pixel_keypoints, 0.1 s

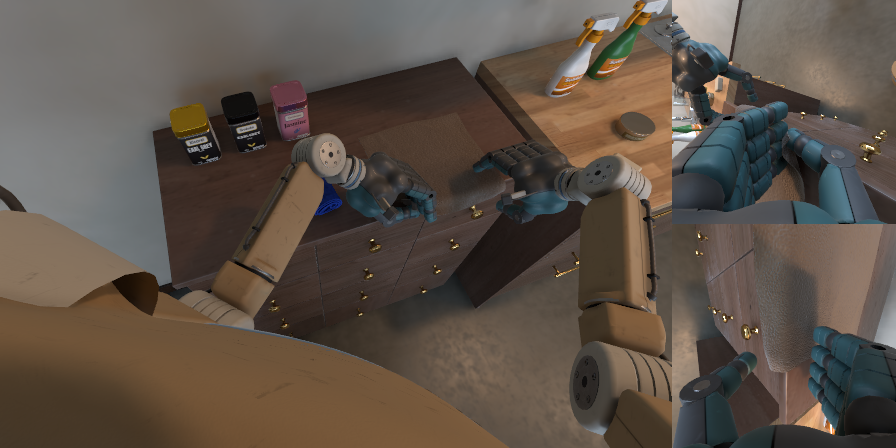R 390 -95 810, -21 -12 97, -26 -95 -17, 80, tips 0 -54 181, 43 51 184, 14 51 184, -14 51 184, -43 51 184. L 171 -41 745, 76 28 59, -56 74 37, 0, tips 0 13 180, 43 -5 183, 14 -5 183, -14 -5 183, -43 -5 183. Camera 1613, 0 -49 -87

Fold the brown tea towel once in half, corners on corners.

R703439500667467499659410501t500500500i500499500m500500500r500500500l500499500 L540442500t500471483i500513494m500513494r500513494l500513494
